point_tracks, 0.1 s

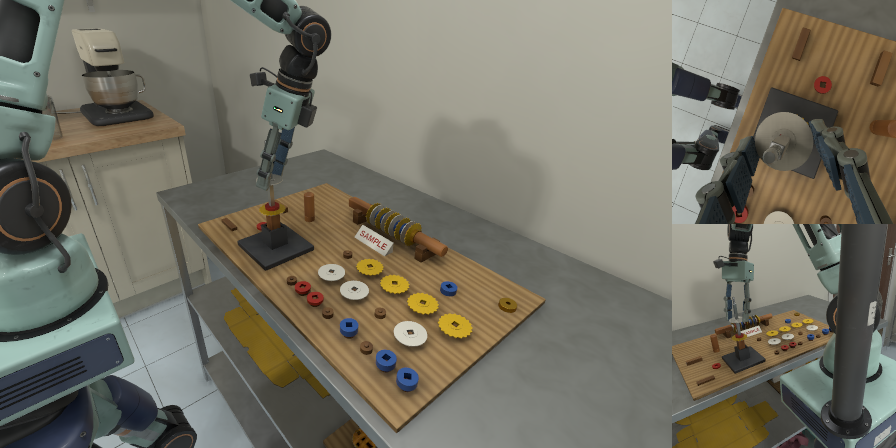R -135 -106 797, -31 78 55, 29 -47 83, 55. Base. Camera 510, 1 -86 -50
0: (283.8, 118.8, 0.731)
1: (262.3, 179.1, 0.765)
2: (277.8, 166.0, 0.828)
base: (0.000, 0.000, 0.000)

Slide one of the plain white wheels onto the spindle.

0: (284.3, 137.7, 0.749)
1: (264.6, 195.1, 0.787)
2: (278.1, 182.3, 0.844)
